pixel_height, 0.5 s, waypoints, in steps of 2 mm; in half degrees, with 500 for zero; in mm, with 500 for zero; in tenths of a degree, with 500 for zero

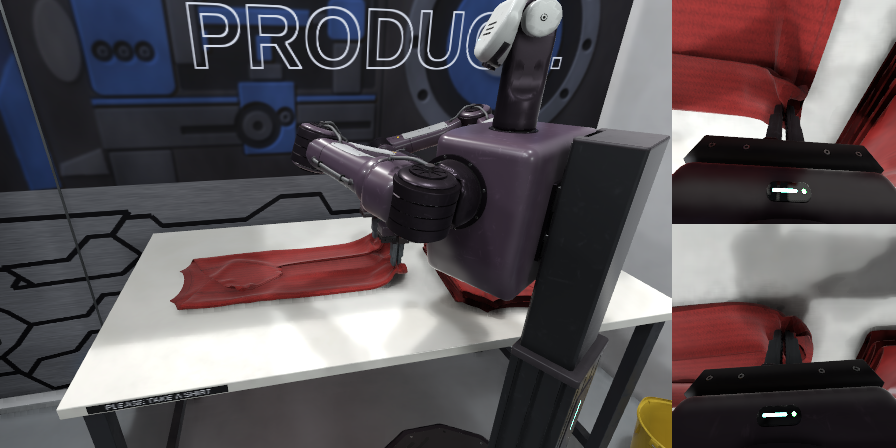R 140 538 1122, 0 100 0, 98 0 21, 4. L 177 535 936, -1 100 0, 98 1 21, 5. Base. Camera 1400, 0 41 91, 100 -1 0

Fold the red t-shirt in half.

R374231435500500500496 L393257437500500499502 B500500500
